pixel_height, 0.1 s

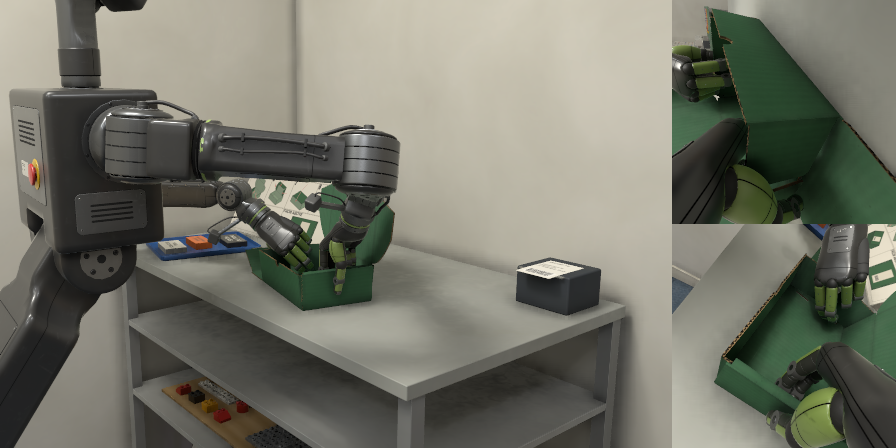R -1 403 1340, 2 99 -15, -45 14 88, 3, tips 17 35 124, 23 54 123, 5 53 122, -10 43 55, -22 42 51. L -75 418 1551, 57 72 39, -48 -9 87, 24, tips 15 -27 124, 23 -66 125, 6 -66 125, -10 -40 66, -21 -39 59. Base. Camera 442, 0 20 98, 100 0 0

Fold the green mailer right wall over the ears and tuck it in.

R335293024498500501497t502533484i498489495m500490496r500500501l500500500 L302265023500499501499t500500500i500500500m500501500r500500500l500500500 B500500500
